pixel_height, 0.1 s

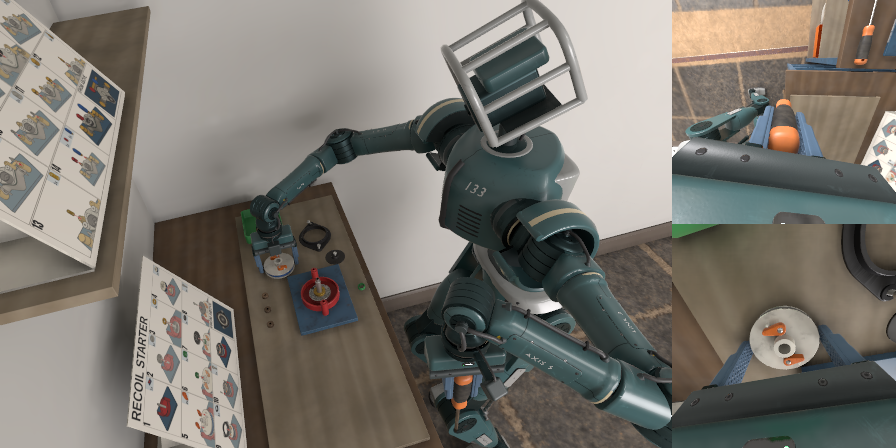R -264 1004 964, 0 100 0, 97 0 25, 92. L 132 747 408, 2 100 -3, -100 2 -4, 29. Base. Camera 1030, -6 67 74, 100 10 0

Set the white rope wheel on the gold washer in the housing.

R278263026500500500488 L460388283500500500472
